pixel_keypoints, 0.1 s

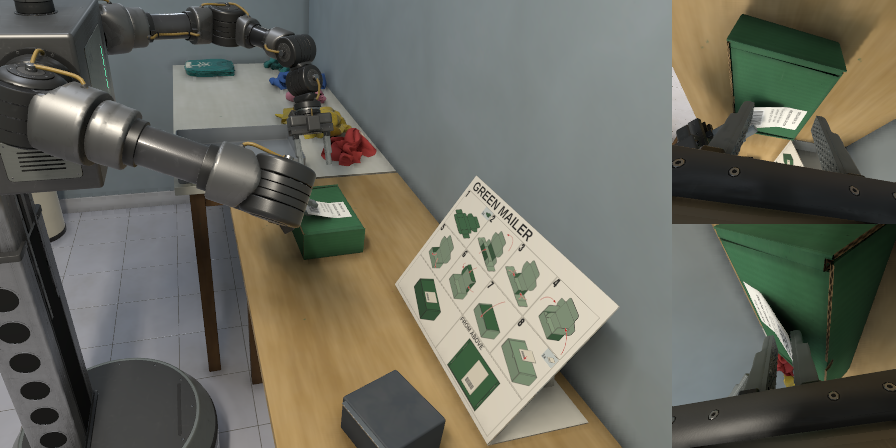R -65 -40 1274, 57 15 81, -59 76 27, 16. L -55 -163 1362, 13 99 9, 95 -15 28, 64. Base. Camera 1529, 5 -85 -52

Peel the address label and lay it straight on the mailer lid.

R433462492470468492462485492 L472337500
